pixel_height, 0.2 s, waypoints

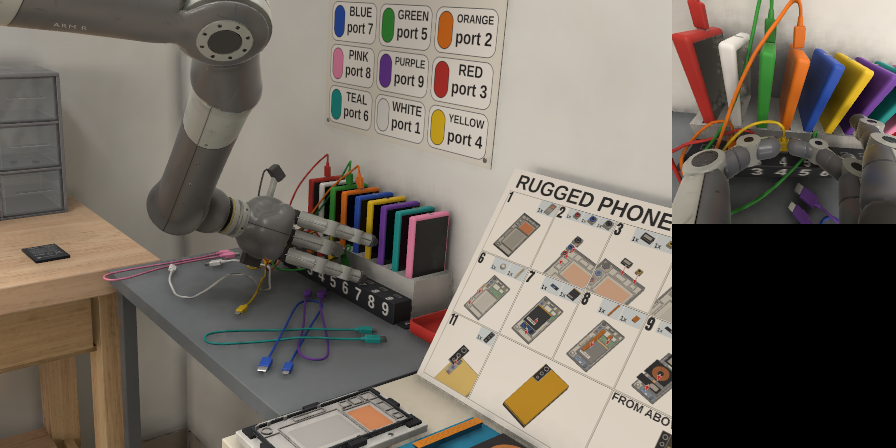R 5 409 1221, 81 38 44, 52 -14 -84, 7, tips 0 -16 158, 30 95 176, 0 14 161, -30 95 176. Base. Camera 473, 1 29 96, 100 -4 0

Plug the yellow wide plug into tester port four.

R328250058500500501493t500504497i500500500m500492496r500500500 B500500500
